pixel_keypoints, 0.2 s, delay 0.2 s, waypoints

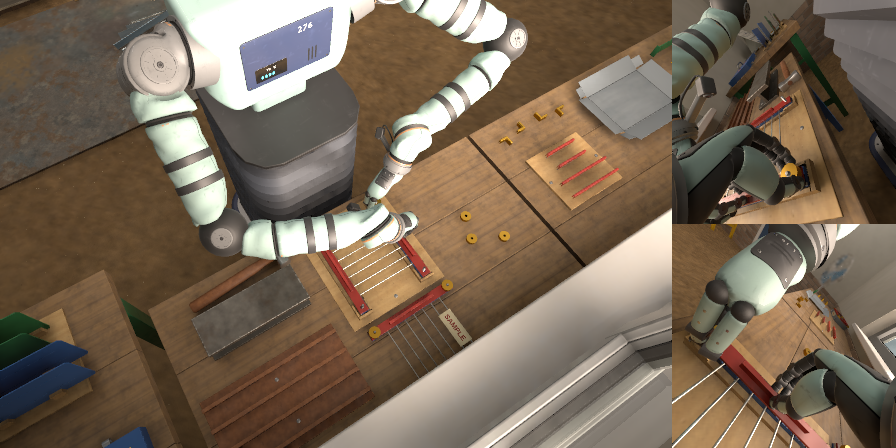R 151 23 1061, 0 43 90, 85 -47 22, 1, tips 12 32 104, 20 46 105, 5 46 104. L 95 -54 1096, -1 43 90, 59 -73 35, 15, tips 16 -24 104, 20 -51 105, 6 -52 105. Base. Camera 1001, 0 -43 -90

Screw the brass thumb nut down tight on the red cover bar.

R569479502560515503564511501t502518493i498490496m499493496 L543428500541462498537471502t489470486i498515494m499512495 B500500500
